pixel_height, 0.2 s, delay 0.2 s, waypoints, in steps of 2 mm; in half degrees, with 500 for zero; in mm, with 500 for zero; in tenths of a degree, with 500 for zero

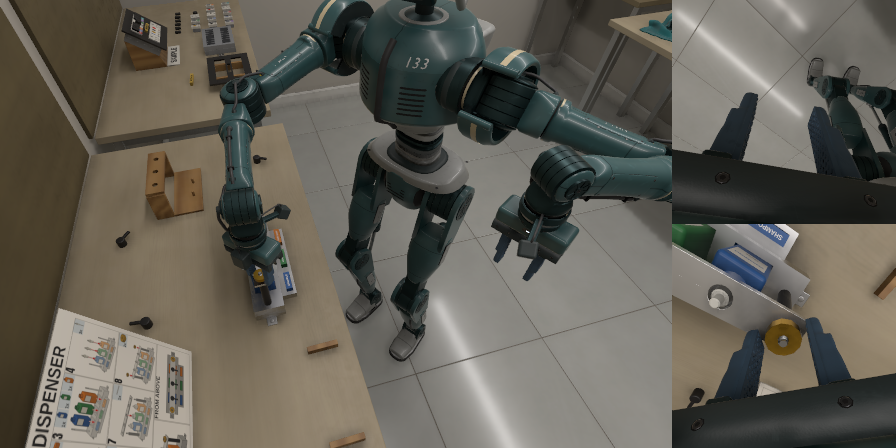R -177 710 495, 0 100 1, 86 1 -51, 38. L 302 576 419, 0 100 1, -71 0 71, 46. Base. Camera 1687, -1 74 67, 100 2 0

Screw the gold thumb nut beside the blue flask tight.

R259273489500453499500 L513263555500500500500 B500500500
